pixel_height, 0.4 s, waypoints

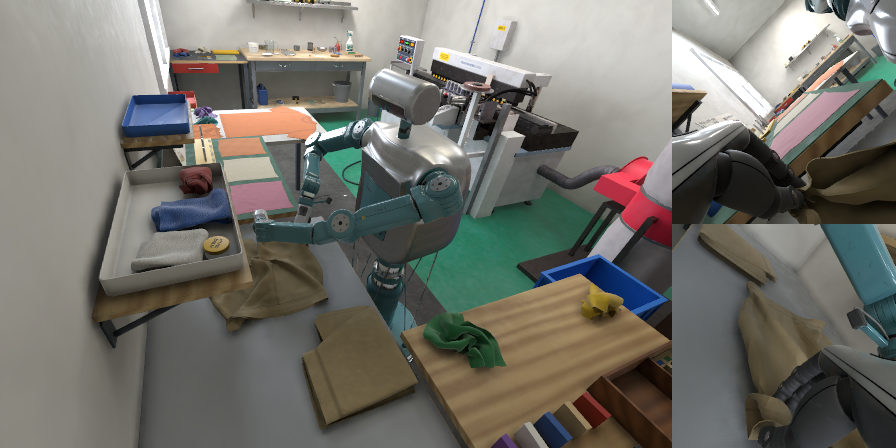R -78 832 1009, -3 99 -10, -29 -11 -95, 23, tips 16 25 125, 21 63 126, 4 64 126. L -243 798 1025, -18 88 43, 34 47 -82, 0, tips 16 -38 125, 22 -51 126, 8 -50 126. Base. Camera 860, 4 59 80, 100 -7 0

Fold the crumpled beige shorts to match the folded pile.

R301238028500500500485t499508500i500490500m500491500 L260226062t504463482i497524488m496512493 B499500500
